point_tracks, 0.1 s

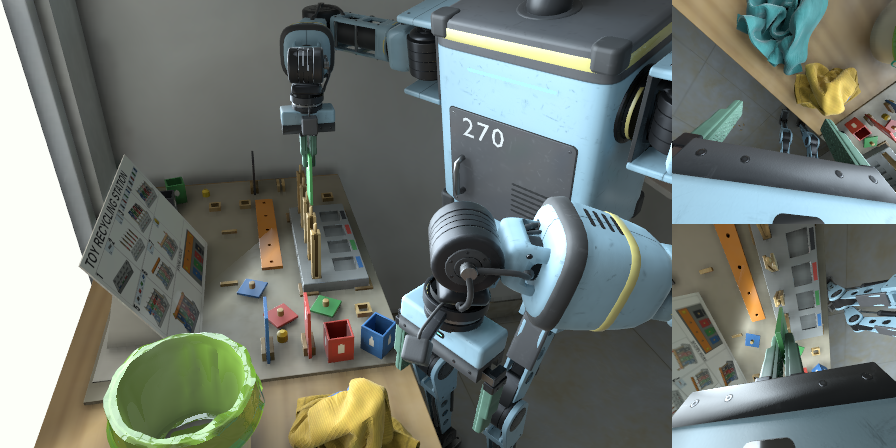R -60 -141 1149, 0 85 53, 99 -9 15, 5. L 127 198 628, -1 84 54, -65 -41 64, 110. Base. Camera 771, 1 -84 -54
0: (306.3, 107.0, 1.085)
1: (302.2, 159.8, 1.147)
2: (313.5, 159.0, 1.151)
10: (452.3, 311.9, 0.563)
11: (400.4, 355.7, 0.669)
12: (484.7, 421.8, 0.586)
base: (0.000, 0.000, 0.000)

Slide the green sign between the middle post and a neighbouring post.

0: (306.2, 109.4, 1.089)
1: (303.2, 161.8, 1.151)
2: (312.2, 161.2, 1.154)
10: (452.4, 311.7, 0.563)
11: (400.5, 355.6, 0.669)
12: (484.8, 421.7, 0.586)
